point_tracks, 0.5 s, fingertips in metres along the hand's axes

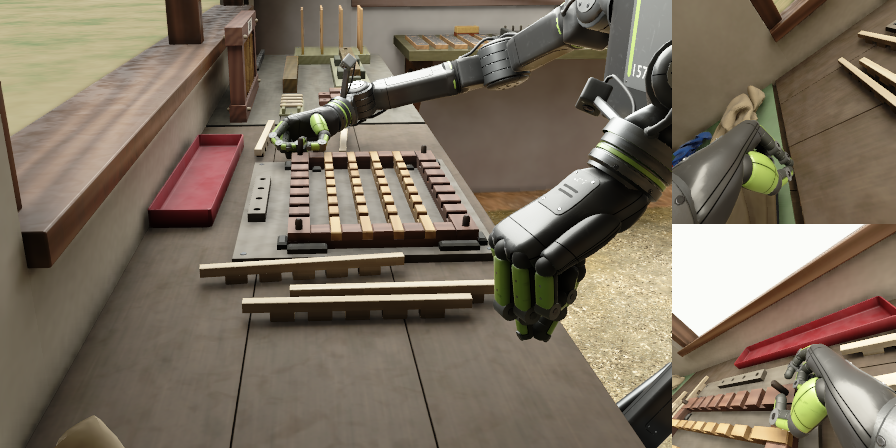R -69 -132 1308, -5 67 -74, -100 -2 5, 13, tips 18 27 106, 17 67 107, 6 44 72, -10 39 63, -21 39 58. L 160 85 593, 2 93 37, 98 -9 19, 0, tips 14 -38 123, 19 -49 125, 6 -44 68, -10 -41 60, -21 -40 55. Base. Camera 378, -1 -93 -36
0: (302.7, 113.4, 1.397)
1: (306.3, 150.3, 1.307)
2: (288.2, 150.1, 1.309)
3 thumb: (0.018, 0.027, 0.106)
4 index: (0.017, 0.067, 0.107)
5 middle: (0.006, 0.044, 0.072)
6 ring: (-0.010, 0.039, 0.063)
7 little: (-0.021, 0.039, 0.058)
10: (543.2, 187.8, 0.548)
11: (541.1, 324.6, 0.595)
12: (518.6, 327.5, 0.591)
13 thumb: (0.014, -0.038, 0.123)
14 index: (0.019, -0.049, 0.125)
15 middle: (0.006, -0.044, 0.068)
16 ring: (-0.010, -0.041, 0.060)
17 little: (-0.021, -0.040, 0.055)
base: (0.000, 0.000, 0.000)

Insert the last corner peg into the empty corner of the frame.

0: (302.6, 107.4, 1.399)
1: (306.3, 143.9, 1.309)
2: (288.0, 143.7, 1.311)
3 thumb: (0.018, 0.027, 0.107)
4 index: (0.018, 0.066, 0.107)
5 middle: (0.006, 0.043, 0.074)
6 ring: (-0.010, 0.040, 0.066)
7 little: (-0.021, 0.039, 0.059)
10: (543.2, 188.1, 0.548)
11: (541.1, 324.7, 0.595)
12: (518.5, 327.6, 0.591)
13 thumb: (0.015, -0.042, 0.122)
14 index: (0.019, -0.051, 0.125)
